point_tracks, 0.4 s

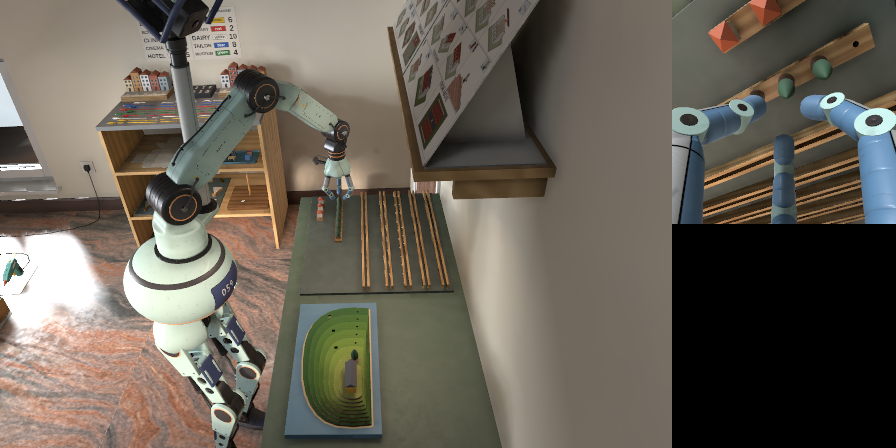R 11 -105 1851, 6 82 56, 88 -31 37, 32, tips 0 -24 147, 20 12 147, -21 12 147. Base. Camera 1909, -6 -82 -57
0: (336.3, 163.7, 1.783)
1: (331.8, 195.7, 1.841)
2: (344.5, 191.5, 1.860)
3: (0.000, -0.024, 0.147)
4: (0.020, 0.012, 0.147)
5: (-0.021, 0.012, 0.147)
base: (0.000, 0.000, 0.000)

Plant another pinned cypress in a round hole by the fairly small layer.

0: (336.3, 164.5, 1.832)
1: (331.9, 195.6, 1.891)
2: (344.3, 191.4, 1.910)
3: (0.000, -0.025, 0.146)
4: (0.020, 0.011, 0.146)
5: (-0.020, 0.012, 0.146)
